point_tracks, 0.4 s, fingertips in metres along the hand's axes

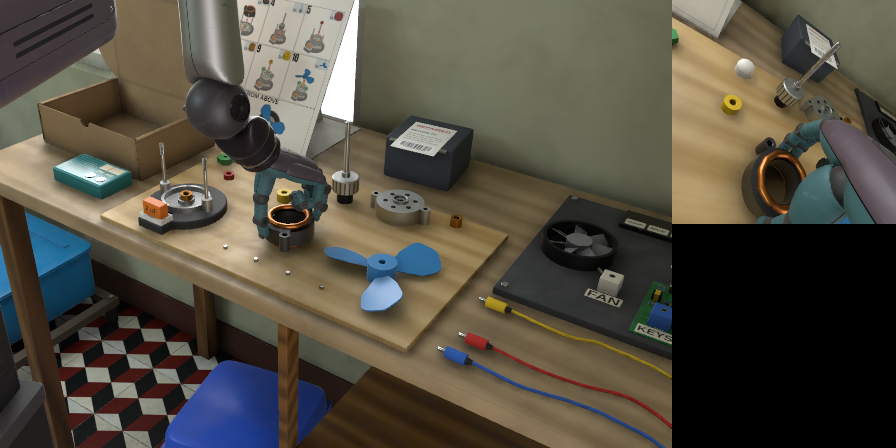R -68 -7 1065, -2 85 52, 76 -33 56, 70, tips 15 4 124, 24 89 125, 6 90 126, -10 40 66, -21 39 59. Base. Camera 583, 3 -86 -51
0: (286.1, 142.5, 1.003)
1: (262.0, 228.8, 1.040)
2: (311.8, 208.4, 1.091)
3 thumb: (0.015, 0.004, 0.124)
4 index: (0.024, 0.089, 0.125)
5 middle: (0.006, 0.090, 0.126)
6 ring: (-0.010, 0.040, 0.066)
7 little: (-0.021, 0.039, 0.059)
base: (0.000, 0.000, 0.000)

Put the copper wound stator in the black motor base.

0: (286.1, 142.5, 1.003)
1: (267.2, 226.7, 1.045)
2: (307.0, 210.4, 1.085)
3 thumb: (0.016, 0.031, 0.122)
4 index: (0.023, 0.078, 0.125)
5 middle: (0.006, 0.077, 0.123)
6 ring: (-0.010, 0.040, 0.062)
7 little: (-0.020, 0.039, 0.056)
